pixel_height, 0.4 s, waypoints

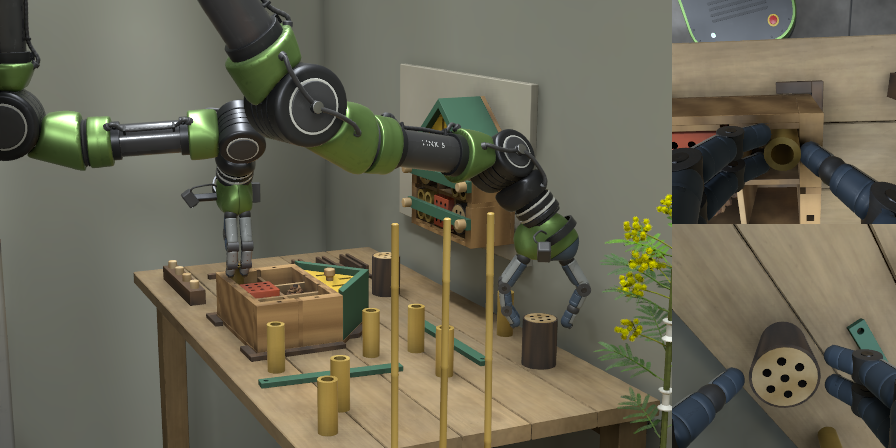R 293 483 1540, -3 100 0, -99 -3 12, 57, tips 0 -38 145, 12 37 147, -12 37 146. L -166 457 1749, 0 100 -3, -26 2 96, 20, tips 0 20 145, 12 -18 147, -12 -16 147. Base. Camera 555, 0 22 98, 100 1 0

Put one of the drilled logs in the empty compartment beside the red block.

R540316071500500500485t500508500i500492500m500492500 L234249118500507499535t500521500i500479500m500477500 B500500500
